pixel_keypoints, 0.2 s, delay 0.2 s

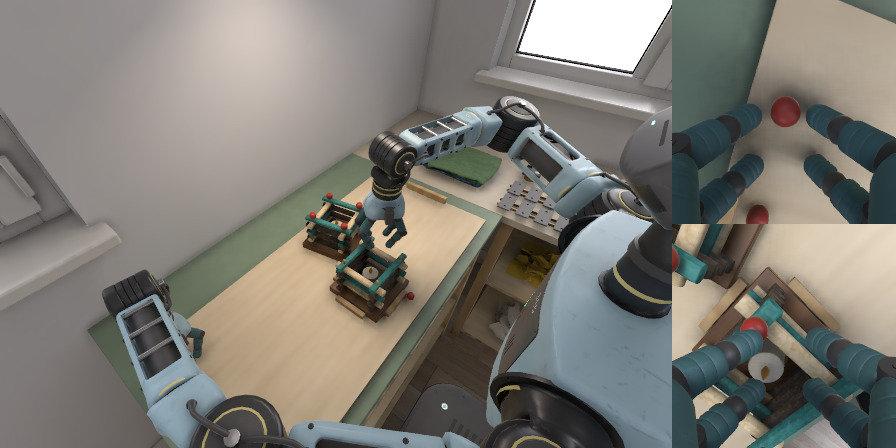R 98 31 748, -2 72 70, 100 -5 8, 25, tips 19 -20 129, 19 21 131, -19 20 131, -19 -20 131. L -312 274 659, 0 73 69, 36 -64 68, 26, tips 19 21 131, 19 -21 131, -19 -21 131, -19 21 131. Base. Camera 681, -1 -73 -69

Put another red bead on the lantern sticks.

R547465515531525512553523511t500498503i500501500m500500500r500500500 L324655502352688496340712506t500495500i500506500m500505500r500494500 B500500500
